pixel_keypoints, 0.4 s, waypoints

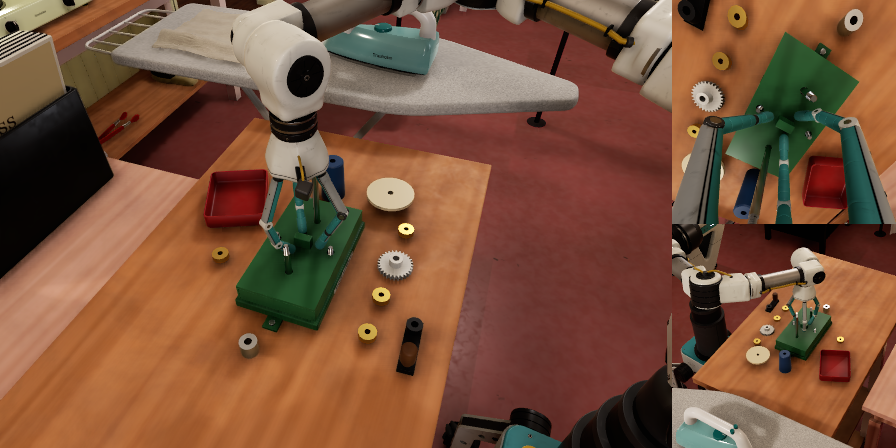R -50 24 742, 1 71 71, -94 -24 25, 36, tips 0 -24 199, 21 12 200, -21 12 199. Camera 598, -1 -71 -70

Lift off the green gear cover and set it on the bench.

R462433500474523506461518494t500509501i475485490m526486490
